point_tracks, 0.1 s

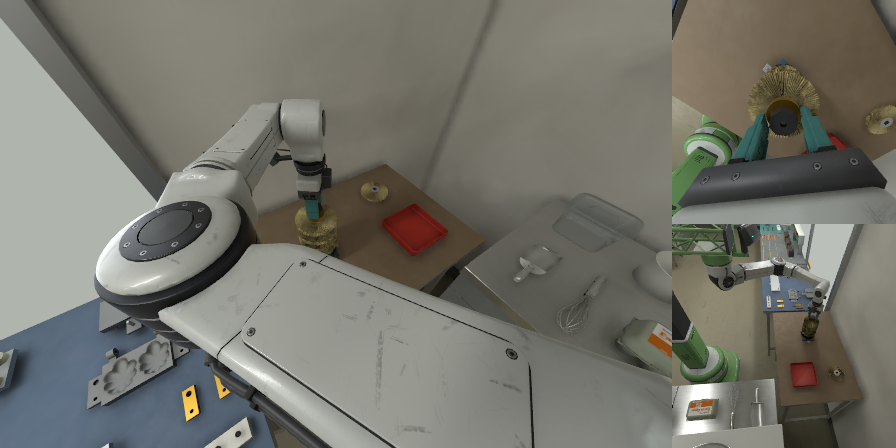R -55 -45 589, 1 64 77, 8 -76 64, 46. Base. Head -31 50. Camera 648, 0 -64 -77
0: (309.6, 167.8, 0.497)
1: (312.0, 215.1, 0.568)
2: (315.7, 197.1, 0.610)
base: (0.000, 0.000, 0.000)
head: (-0.541, 0.872)

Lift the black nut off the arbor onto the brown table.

0: (309.7, 167.7, 0.497)
1: (306.4, 213.7, 0.570)
2: (321.0, 198.3, 0.607)
